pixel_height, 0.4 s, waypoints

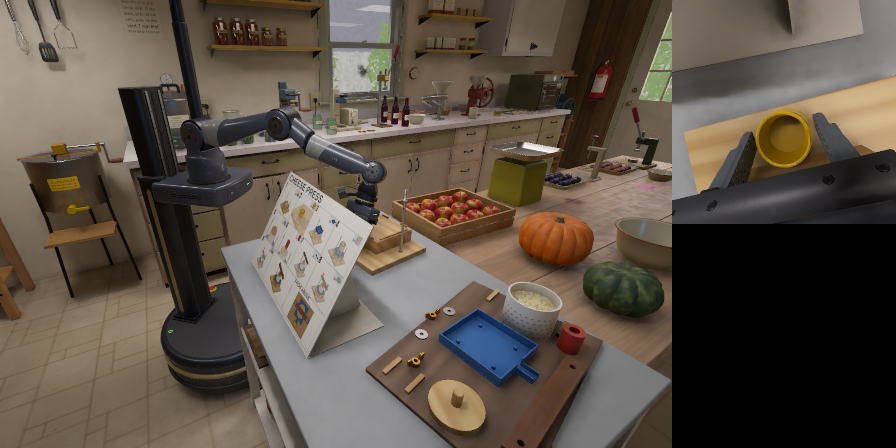R 48 492 899, -30 92 -23, -59 1 81, 65. Base. Camera 541, -1 43 90, 100 1 0

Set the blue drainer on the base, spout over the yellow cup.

R352238055500500500502 B500500500
